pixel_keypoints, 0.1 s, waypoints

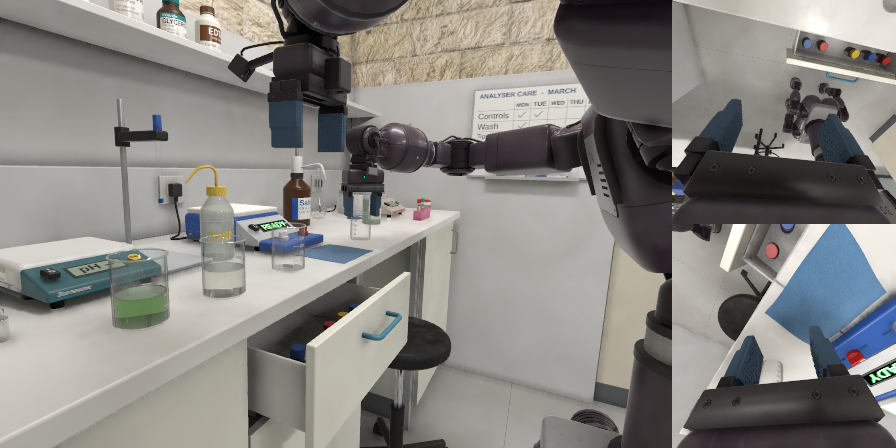R 64 -32 931, -2 99 14, -95 3 -32, 59. L -32 -106 474, -2 99 15, 47 -12 87, 94. Camera 400, 2 -99 -15

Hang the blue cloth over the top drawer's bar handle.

R523442506536512506507514506 L475227501
